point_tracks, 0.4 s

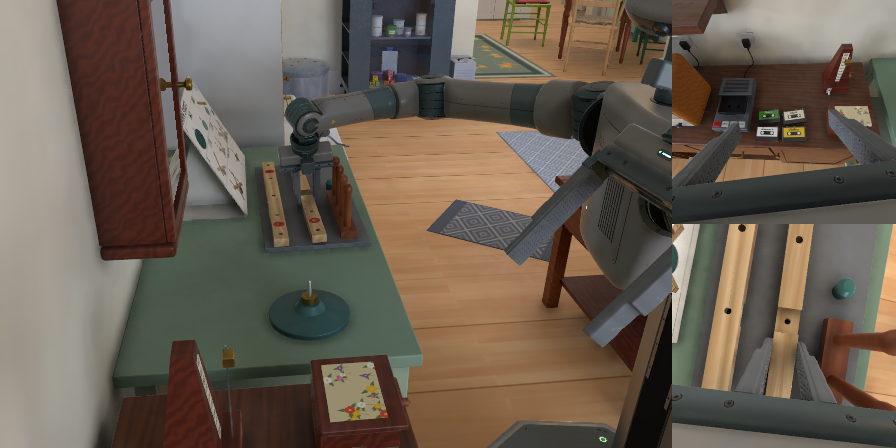R -74 -64 1673, 0 70 71, 98 -13 13, 34. L 212 60 623, -67 72 18, -27 -46 84, 128. Base. Camera 743, 1 -89 -46
0: (304.8, 162.4, 1.588)
1: (295.9, 199.5, 1.670)
2: (316.6, 196.9, 1.677)
10: (650.2, 193.9, 0.602)
11: (516.6, 247.3, 0.686)
12: (604.0, 331.8, 0.561)
base: (0.000, 0.000, 0.000)

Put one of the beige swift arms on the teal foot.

0: (310.2, 152.2, 1.507)
1: (305.3, 191.0, 1.590)
2: (313.3, 189.6, 1.595)
10: (650.7, 194.1, 0.602)
11: (516.9, 247.3, 0.686)
12: (604.4, 331.9, 0.561)
